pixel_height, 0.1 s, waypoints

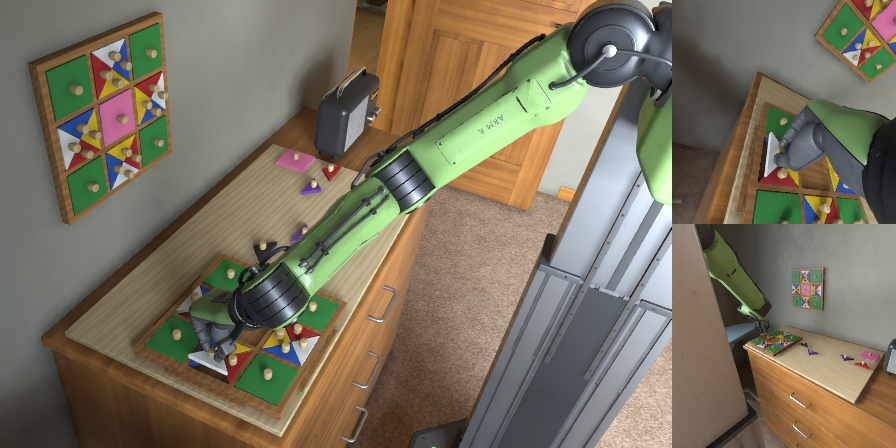R -109 732 597, -2 100 2, -76 -3 65, 3, tips 15 34 125, 16 59 126, 6 44 72, -10 40 64. Base. Camera 802, 7 61 79, 99 -11 0

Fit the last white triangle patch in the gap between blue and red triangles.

R212357050498499499497t500502499i500498499m500500500r500500500 B500500500
